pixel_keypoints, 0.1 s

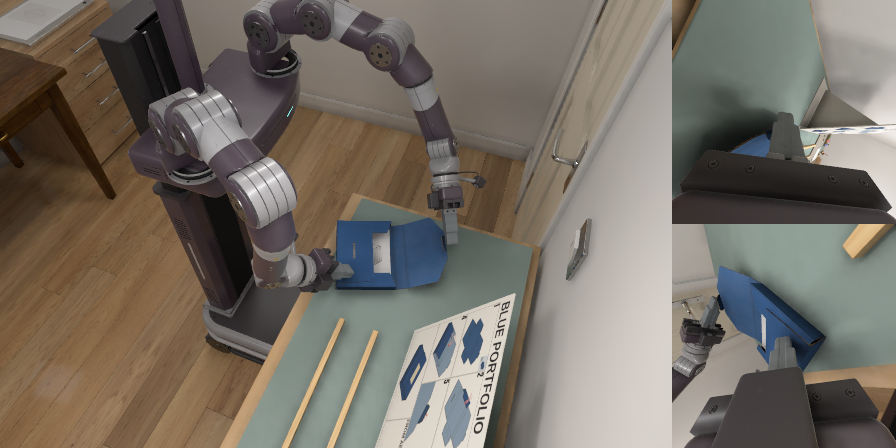R 24 110 1132, 71 8 70, -53 72 45, 0. L 276 37 1155, 10 100 0, 4 -1 -100, 0. Base. Camera 1012, -2 -62 -79

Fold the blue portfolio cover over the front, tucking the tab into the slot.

R471569501511565501507574501 L603435480608510480606510480 B500500500
